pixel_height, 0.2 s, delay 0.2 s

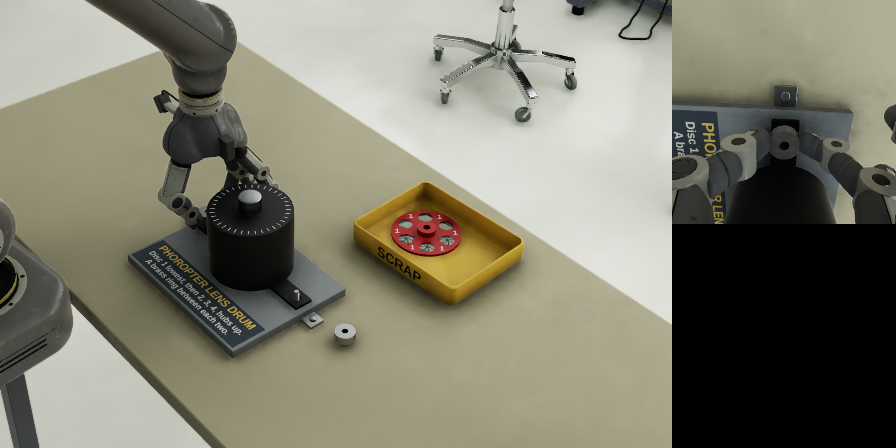R -158 994 1281, 0 100 0, 76 0 65, 22, tips 0 -23 175, 30 94 176, 0 22 178, -30 97 176. Camera 1043, 2 62 78, 100 -3 0

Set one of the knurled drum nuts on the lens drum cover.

R206208047500500500506t500496500i500500500m500504500r500500500
